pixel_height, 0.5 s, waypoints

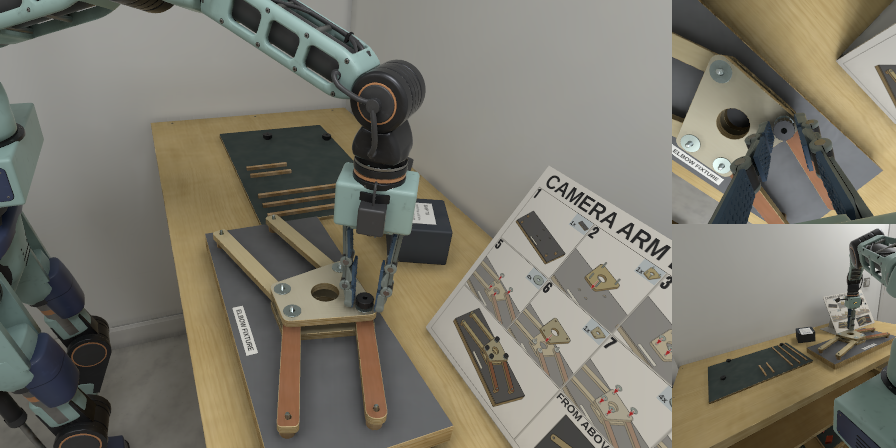R 64 443 525, -1 100 1, 98 1 -20, 30. Base. Camera 541, 3 53 85, 100 -5 0

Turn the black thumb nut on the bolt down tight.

R365292099501373499500 B500500500
